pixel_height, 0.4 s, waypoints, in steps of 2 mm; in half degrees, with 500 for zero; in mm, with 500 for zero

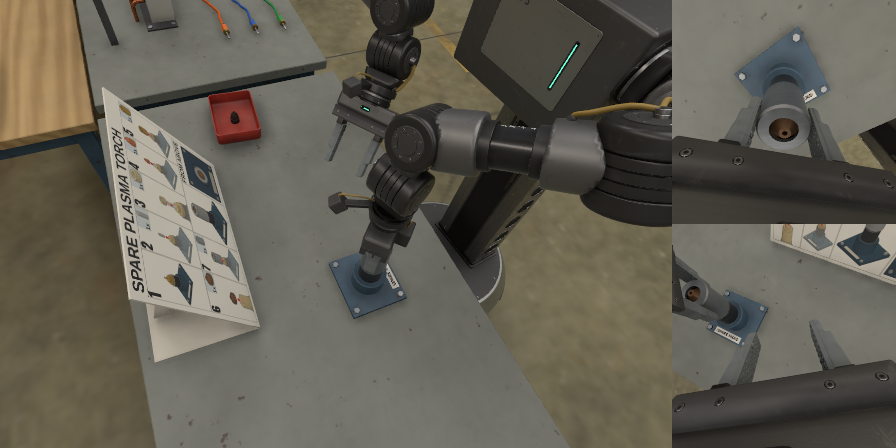R 68 594 521, -33 78 -54, -86 0 52, 58. L 128 657 363, 0 100 0, 39 0 92, 51. Camera 1629, 7 84 54, 100 -8 0

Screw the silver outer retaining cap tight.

R345162518 L376253486500605500490
